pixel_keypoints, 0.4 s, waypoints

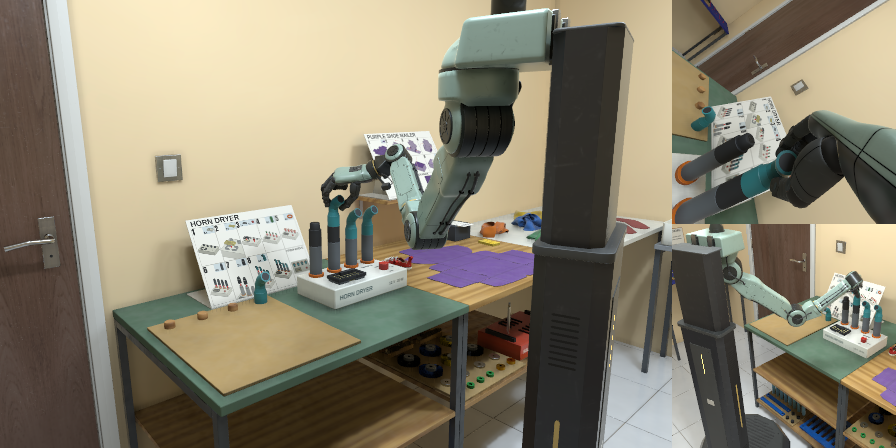R -2 -67 1677, -35 75 57, -93 -35 -10, 30, tips 18 32 148, 31 81 150, 8 80 150, -13 51 67. Base. Camera 584, -2 -98 -21

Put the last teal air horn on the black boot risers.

R511425500508474501489462499t501490500i500510500m500511500r500498510 B500500500
